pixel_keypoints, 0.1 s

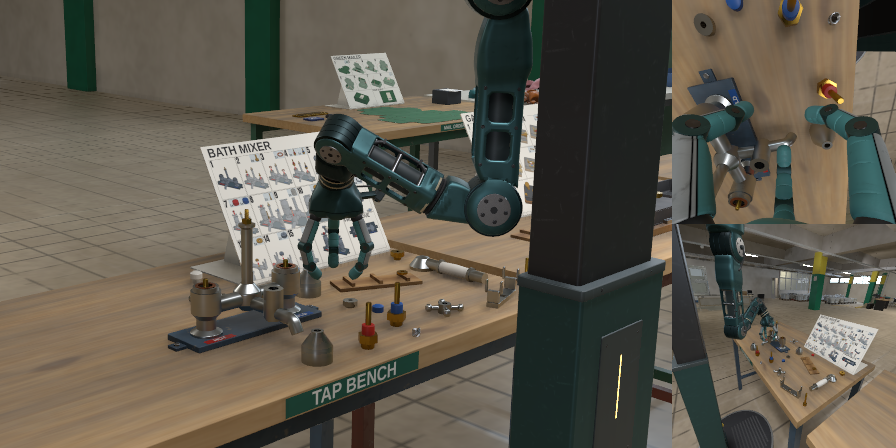R -2 74 1732, -1 97 24, 5 24 -97, 61, tips 0 -46 153, 31 18 153, -31 18 153. Base. Camera 1465, 1 -97 -24

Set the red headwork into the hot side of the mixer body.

R499461500497556495499570506t500513500i493496500m507496500 B476500498
